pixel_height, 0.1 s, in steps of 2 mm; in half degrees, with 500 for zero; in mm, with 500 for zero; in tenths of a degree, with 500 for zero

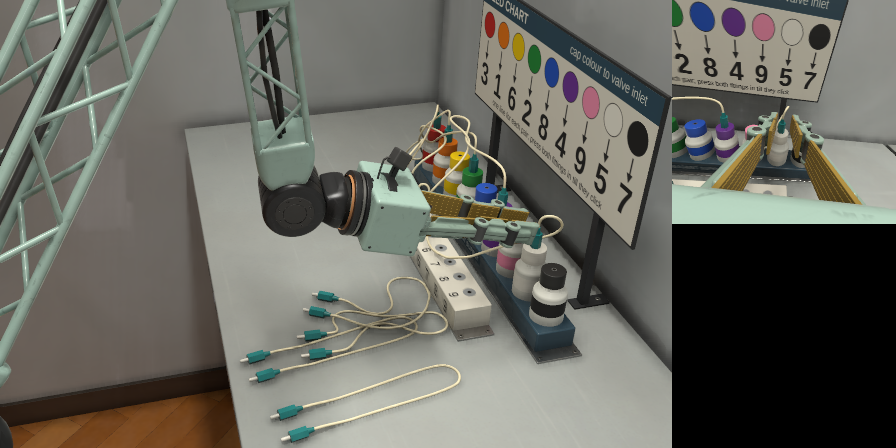R 257 611 952, 95 26 17, 18 0 -98, 27. Base. Camera 1630, 0 54 84, 100 1 0

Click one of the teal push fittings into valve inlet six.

R501216517497508520500 B500500500
